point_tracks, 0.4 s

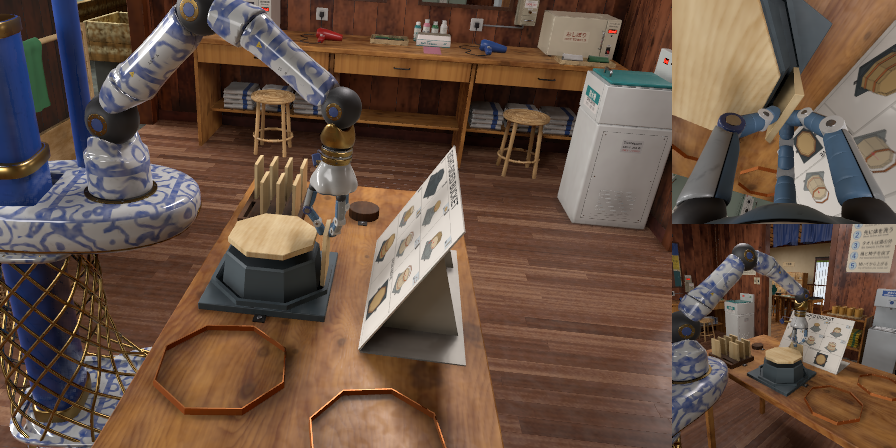R -14 11 1179, -10 89 45, 99 14 -6, 3, tips 0 -13 146, 6 6 143, -4 6 145. Base. Camera 684, 5 -89 -45
0: (333.6, 173.5, 1.124)
1: (322.2, 227.7, 1.180)
2: (333.6, 229.3, 1.178)
3: (0.000, -0.013, 0.146)
4: (0.006, 0.006, 0.143)
5: (-0.004, 0.006, 0.145)
base: (0.000, 0.000, 0.000)

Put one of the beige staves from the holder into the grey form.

0: (327.7, 164.6, 1.117)
1: (317.6, 220.2, 1.173)
2: (337.8, 221.4, 1.169)
3: (0.000, 0.012, 0.131)
4: (-0.017, -0.010, 0.124)
5: (0.020, -0.012, 0.122)
